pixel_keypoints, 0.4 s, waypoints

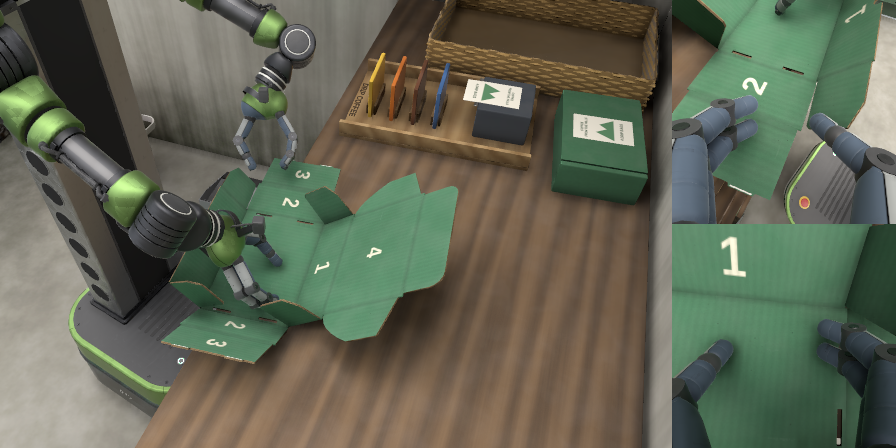R -111 99 1047, 58 65 50, -9 66 -75, 75, tips 0 -55 145, 12 37 146, -12 37 146. L -133 -122 1211, 7 100 -5, -100 7 0, 45, tips 0 32 145, 12 -31 147, -12 -31 147. Base. Camera 1687, 0 -67 -74

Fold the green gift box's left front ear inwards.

R388522516436569508428616519t500510502i500500500m500500500 L428317500414408500450405500t500500500i500500500m500500500 B500500500
